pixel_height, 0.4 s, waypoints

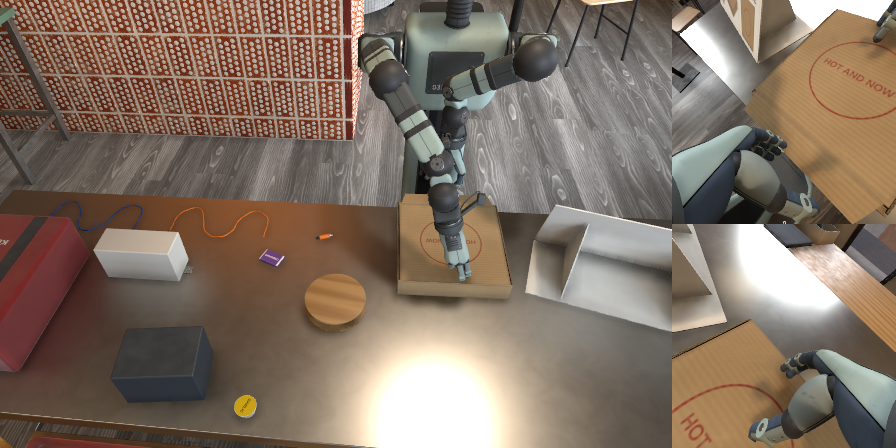R 274 931 797, 22 89 39, 10 38 -92, 70, tips 12 -2 104, 20 81 105, 5 80 105, -8 33 56. L 261 921 1068, -59 79 -14, -80 -56 20, 70, tips 13 2 104, 18 -81 105, 3 -81 105, -11 -81 102. Base. Camera 1016, -3 71 71, 100 4 0

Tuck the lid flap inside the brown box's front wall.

R459260074504500500508t500501500i500500500m498515499r500500500 L438190071500500500499t500500500i500500500m500500500r500500500 B500500500
